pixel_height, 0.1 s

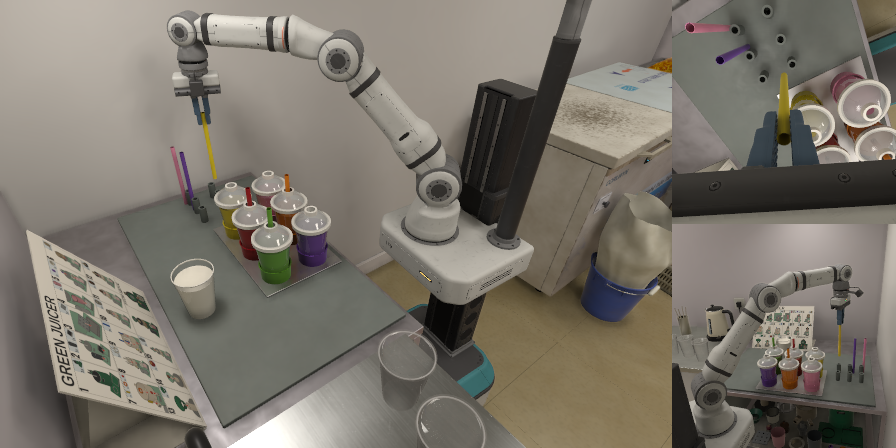R -351 434 1056, 0 100 0, 97 0 25, 11. Base. Camera 757, 0 59 80, 100 -1 0

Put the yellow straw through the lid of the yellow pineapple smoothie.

R208113353500500500498
